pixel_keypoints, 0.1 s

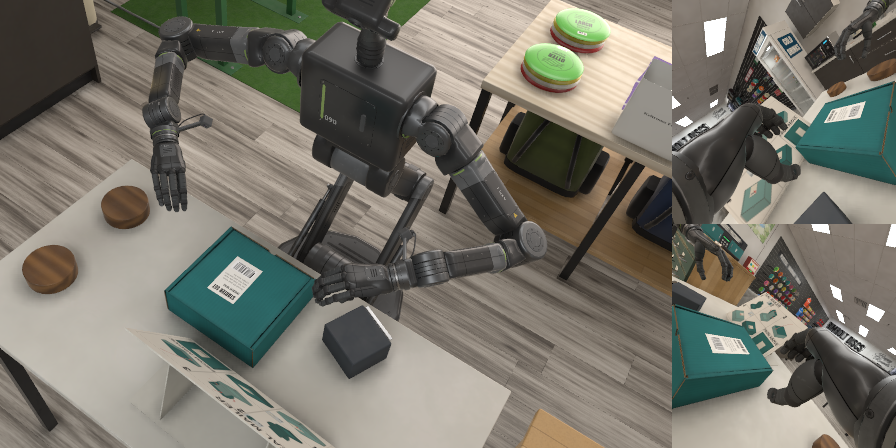R -365 -53 1513, 6 95 29, 26 27 -93, 60, tips 15 10 125, 21 84 126, 4 85 125, -12 85 121, -27 87 109. L -12 151 1395, -67 53 53, 73 33 60, 60, tips 15 -9 124, 21 -84 125, 4 -84 125, -12 -85 122, -27 -87 109. Base. Camera 1378, 10 -62 -78

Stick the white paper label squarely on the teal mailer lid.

done
